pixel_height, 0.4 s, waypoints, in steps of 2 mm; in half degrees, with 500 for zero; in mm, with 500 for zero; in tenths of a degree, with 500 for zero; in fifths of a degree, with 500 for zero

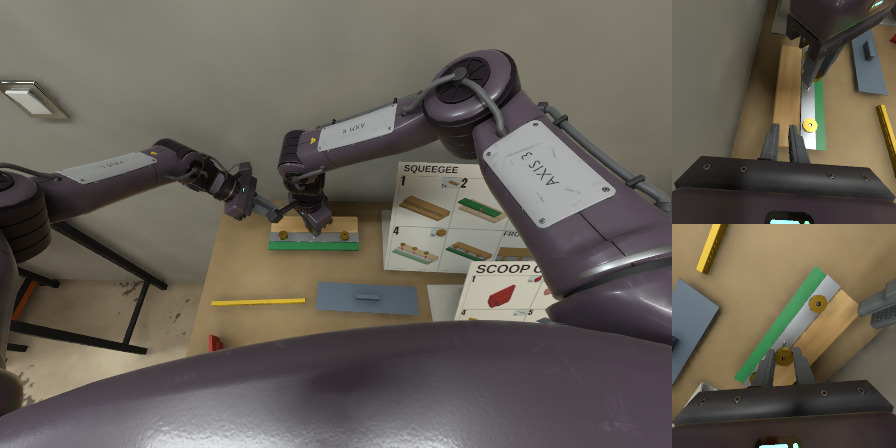R -60 666 367, 0 100 0, -66 0 75, 25. L -173 662 416, 64 77 0, 0 -1 -100, 13. Base. Head -8 60. Camera 1582, 0 87 50, 100 0 0

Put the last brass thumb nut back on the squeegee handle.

R312228456500500500488 L271212457501501500500 B500500500 E499500
